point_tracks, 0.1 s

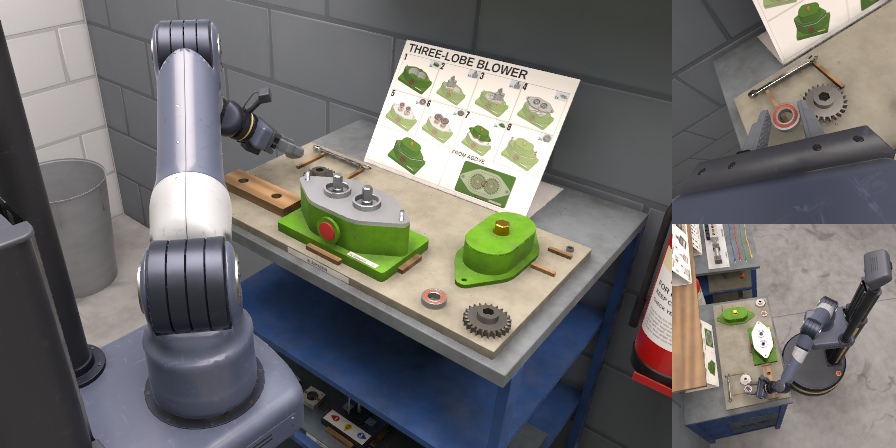R -97 -172 1429, 73 26 63, 48 46 -74, 41. Base. Camera 685, 0 -85 -53
0: (248.2, 127.1, 1.352)
1: (286.0, 141.2, 1.451)
2: (297.7, 151.3, 1.406)
base: (0.000, 0.000, 0.000)

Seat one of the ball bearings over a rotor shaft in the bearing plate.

0: (255.2, 127.8, 1.296)
1: (292.5, 142.2, 1.396)
2: (304.5, 150.6, 1.360)
